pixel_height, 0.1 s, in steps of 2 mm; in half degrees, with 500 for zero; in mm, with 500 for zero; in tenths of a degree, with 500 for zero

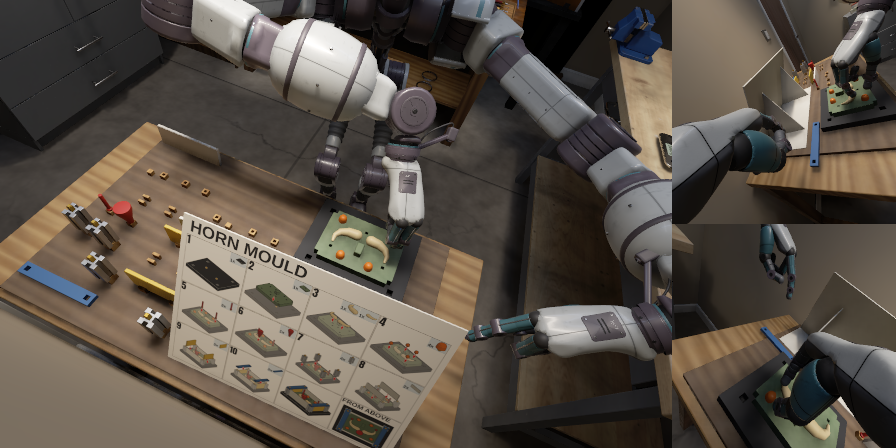R 202 599 391, -1 100 -4, 0 -4 -100, 11, tips 22 36 153, 23 80 155, 9 54 92. L 373 541 147, -14 99 0, 98 14 10, 0, tips 44 -96 117, 40 -136 150, 8 -50 80. Base. Camera 1494, 11 82 56, 99 -13 0

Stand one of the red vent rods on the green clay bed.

R375229458501507500499t500503500i500497499m500500501 L515344477t500500500i500501500m500500500 B500500500
